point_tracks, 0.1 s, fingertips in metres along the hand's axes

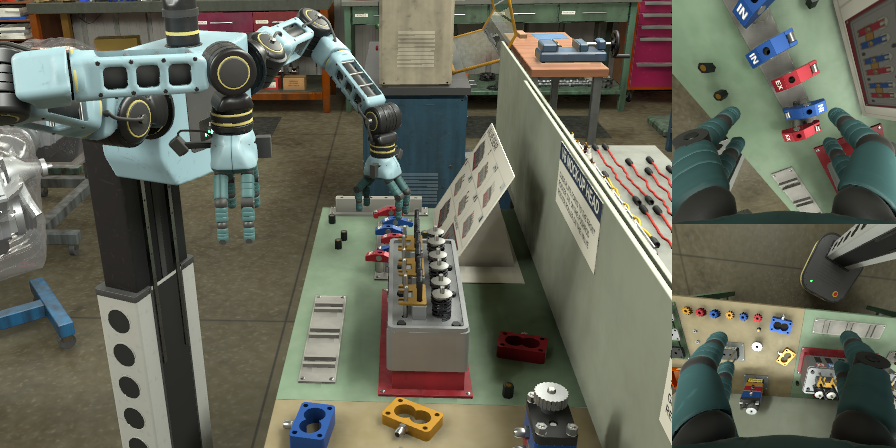R -143 -12 1124, 2 92 40, -3 -40 92, 112, tips 19 -66 131, 19 66 131, -19 66 131, -19 -66 131. L 112 -40 1826, 2 92 40, 85 20 -49, 90, tips 19 53 131, 19 -53 131, -19 -53 131, -19 53 131. Base. Camera 831, -2 -92 -40
0: (232.6, 137.7, 1.076)
1: (234.9, 233.4, 1.064)
2: (242.3, 198.9, 1.184)
3 thumb: (0.019, -0.066, 0.131)
4 index: (0.019, 0.066, 0.131)
5 middle: (-0.019, 0.066, 0.131)
6 ring: (-0.019, -0.066, 0.131)
10: (381.4, 159.2, 1.778)
11: (401.4, 210.7, 1.799)
12: (361.5, 202.2, 1.853)
13 thumb: (0.019, 0.053, 0.131)
14 index: (0.019, -0.053, 0.131)
15 middle: (-0.019, -0.053, 0.131)
16 ring: (-0.019, 0.053, 0.131)
base: (0.000, 0.000, 0.000)

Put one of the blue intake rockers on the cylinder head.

0: (232.7, 137.6, 1.076)
1: (235.0, 233.3, 1.064)
2: (242.4, 198.9, 1.184)
10: (386.0, 166.1, 1.858)
11: (407.6, 212.5, 1.895)
12: (364.4, 209.7, 1.918)
13 thumb: (0.019, 0.053, 0.132)
15 middle: (-0.019, -0.053, 0.132)
16 ring: (-0.019, 0.054, 0.131)
